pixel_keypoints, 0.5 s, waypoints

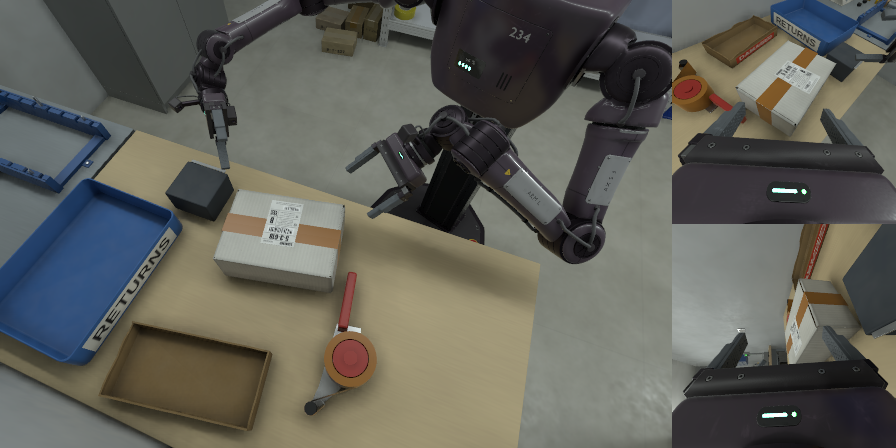R -259 -168 833, 26 92 -30, -22 36 91, 110. L 56 -72 755, -77 52 36, -35 -83 44, 110. Base. Camera 834, 1 -48 -88

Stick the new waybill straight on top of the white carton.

R379327500 L575396501 B500500500
